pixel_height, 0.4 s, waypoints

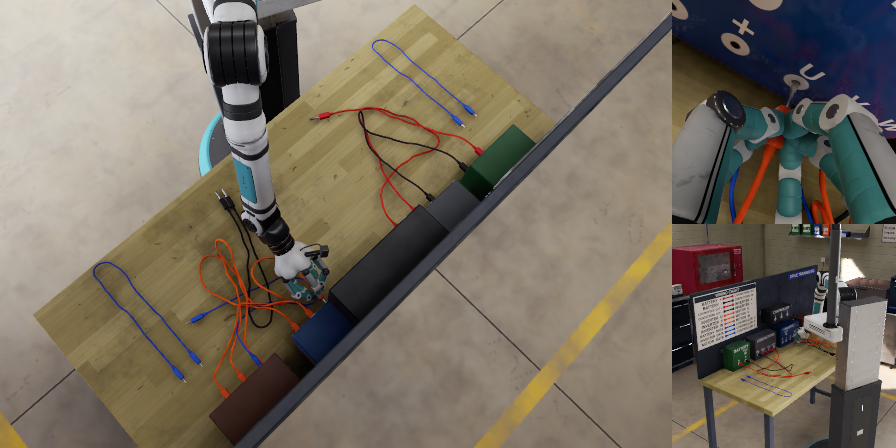R 1 1297 242, 51 64 -58, -85 24 -48, 5, tips 0 -9 141, 7 -2 139, 5 8 140, -3 13 142, -11 -10 143. Base. Camera 1351, 4 95 31, 100 -4 0

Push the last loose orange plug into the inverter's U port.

R319295054500500500507t500516488i478507480m485479479r513473475l528517474 B500500500
